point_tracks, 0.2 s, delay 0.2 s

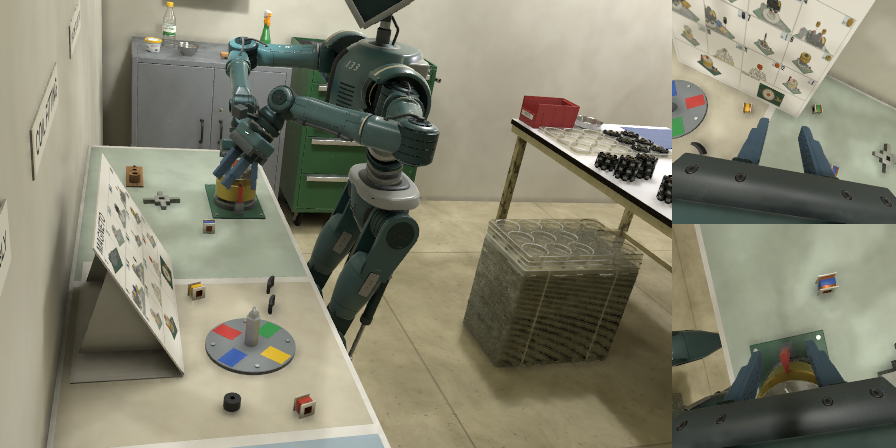R -254 -104 1804, -4 99 11, -96 0 -30, 56. L -244 -102 1464, -65 76 5, -48 -45 75, 40. Base. Camera 1649, 14 -90 -42
0: (241.0, 139.0, 1.791)
1: (253.9, 184.4, 1.815)
2: (225.8, 183.8, 1.793)
10: (257.8, 133.4, 1.458)
11: (217.7, 170.5, 1.486)
12: (227.4, 181.5, 1.441)
base: (0.000, 0.000, 0.000)

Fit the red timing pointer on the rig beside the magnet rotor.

0: (242.0, 115.4, 1.772)
1: (254.8, 161.8, 1.795)
2: (226.3, 160.7, 1.774)
10: (257.8, 133.3, 1.458)
11: (217.6, 170.3, 1.486)
12: (227.3, 181.3, 1.441)
